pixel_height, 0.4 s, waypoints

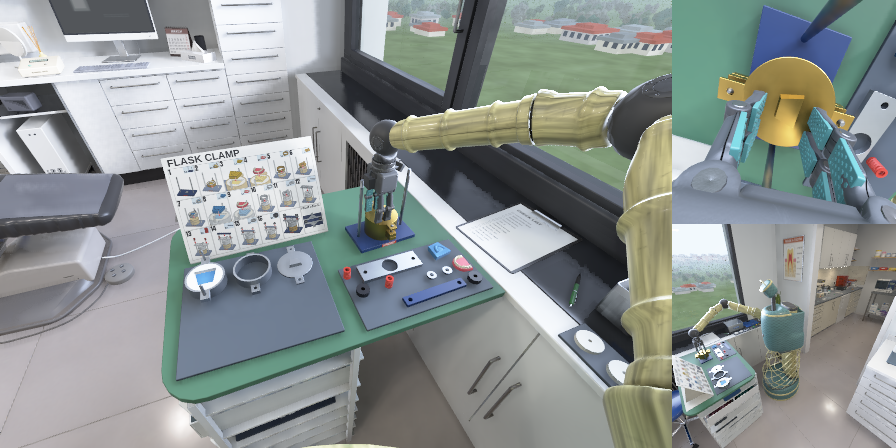R 125 558 724, -1 100 0, 40 0 -92, 49. Base. Head -5 40. Camera 657, 0 64 76, 100 0 0

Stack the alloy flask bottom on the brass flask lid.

R377197148500500500540 B500500500 E499500
